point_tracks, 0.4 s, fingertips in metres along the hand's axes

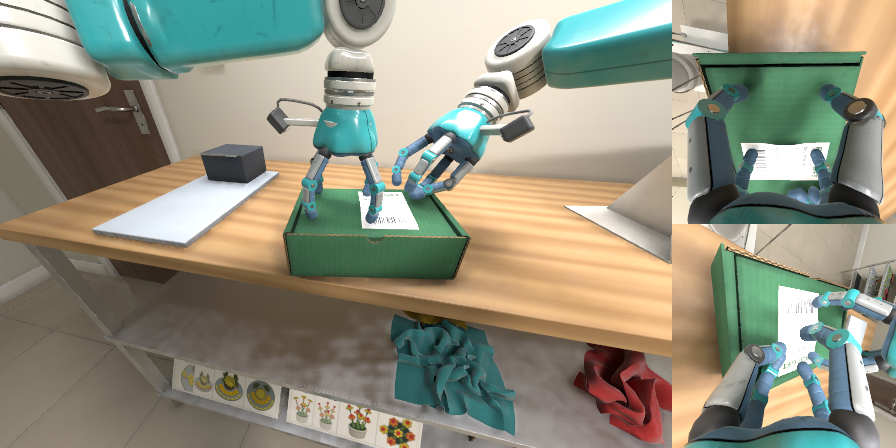R 123 -52 347, -60 78 19, -67 -62 42, 23, tips 0 -5 123, 32 0 123, 0 31 123, -7 0 123. L 9 -37 341, -4 84 55, -67 -43 60, 100, tips 0 57 123, 56 0 123, 0 -57 123, -57 0 123. Base. Head 12 32. Camera 233, 0 -85 -53
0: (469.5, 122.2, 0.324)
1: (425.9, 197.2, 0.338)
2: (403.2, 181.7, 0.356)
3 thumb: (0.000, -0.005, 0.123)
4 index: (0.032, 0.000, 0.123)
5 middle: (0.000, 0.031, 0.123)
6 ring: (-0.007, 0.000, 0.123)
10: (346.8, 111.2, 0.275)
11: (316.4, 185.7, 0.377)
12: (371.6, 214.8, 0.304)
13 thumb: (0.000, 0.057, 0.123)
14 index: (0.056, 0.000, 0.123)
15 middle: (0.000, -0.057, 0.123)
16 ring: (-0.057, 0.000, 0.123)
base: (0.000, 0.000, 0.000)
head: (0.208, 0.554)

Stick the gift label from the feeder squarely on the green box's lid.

0: (469.9, 120.0, 0.315)
1: (417.7, 193.6, 0.344)
2: (399.9, 178.7, 0.359)
3 thumb: (0.000, -0.016, 0.123)
4 index: (0.016, 0.000, 0.123)
5 middle: (0.000, 0.016, 0.123)
6 ring: (-0.017, 0.000, 0.124)
10: (348.3, 119.8, 0.282)
11: (316.0, 191.2, 0.381)
12: (370.0, 221.2, 0.309)
13 thumb: (0.000, 0.056, 0.123)
14 index: (0.057, 0.000, 0.123)
16 ring: (-0.061, 0.000, 0.123)
